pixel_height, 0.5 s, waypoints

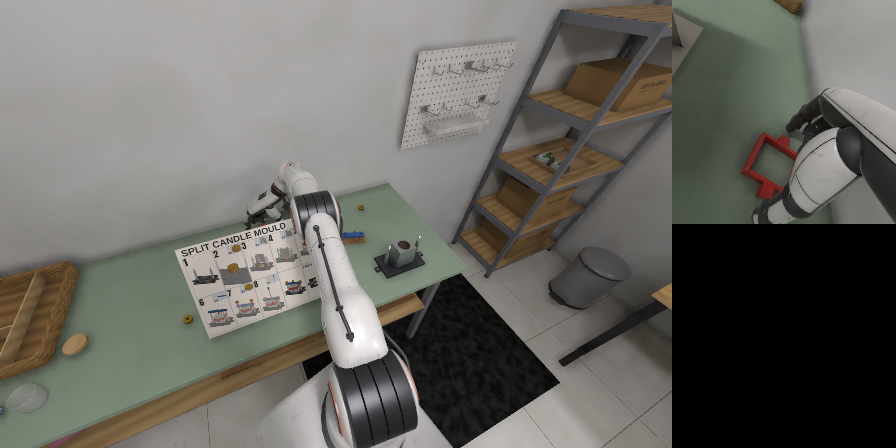R -288 810 785, 1 100 -1, -100 1 -5, 87, tips 22 -7 176, 22 140 178, 9 62 106, -14 57 94, -31 56 85. Base. Head -36 45. Camera 842, 1 70 71, 100 -1 0

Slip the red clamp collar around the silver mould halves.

R265230021501500500490t500508500i500493500m499500500r500500499l500500501 B500500500
